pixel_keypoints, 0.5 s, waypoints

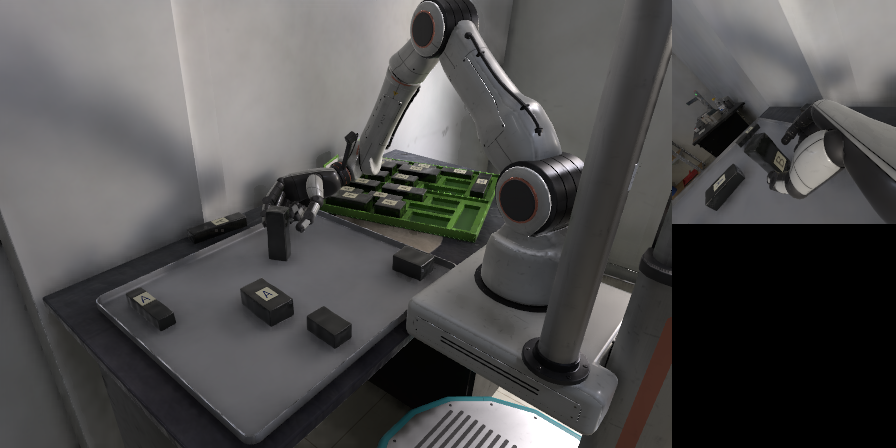R -118 -4 1076, -25 77 -59, -96 -12 25, 37, tips 21 26 177, 22 107 178, 9 62 106, -14 57 93, -30 56 85. Camera 573, 0 -89 -46

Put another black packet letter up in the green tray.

R461448490458508489433503491t500500500i500500500m500500500r500500499l500500500
